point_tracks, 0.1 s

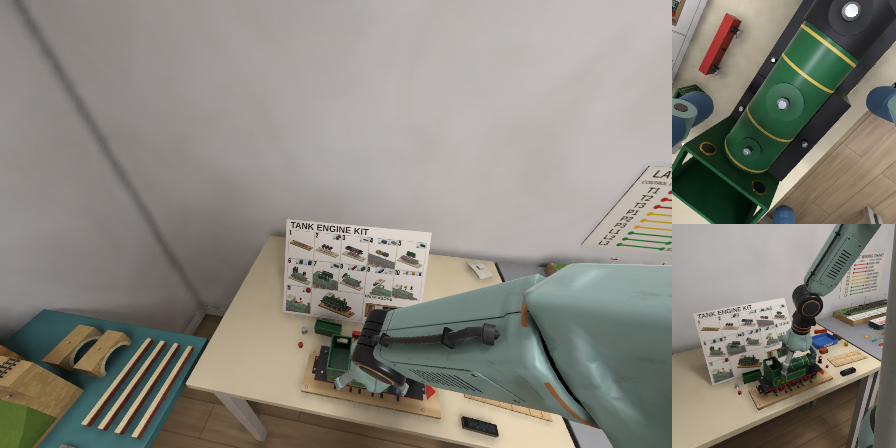R 73 313 536, 3 59 81, -8 81 -59, 114, tips 0 -60 148, 58 34 147, -59 34 147. Base. Camera 716, 0 -78 -63
0: (374.2, 358.7, 0.439)
1: (368.6, 333.7, 0.575)
2: (368.6, 404.6, 0.497)
3: (0.000, -0.060, 0.148)
4: (0.058, 0.034, 0.147)
5: (-0.059, 0.034, 0.147)
base: (0.000, 0.000, 0.000)

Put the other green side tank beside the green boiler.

0: (374.1, 358.6, 0.439)
1: (368.6, 335.2, 0.574)
2: (368.5, 402.6, 0.499)
3: (0.000, -0.048, 0.149)
4: (0.059, 0.034, 0.146)
5: (-0.059, 0.033, 0.146)
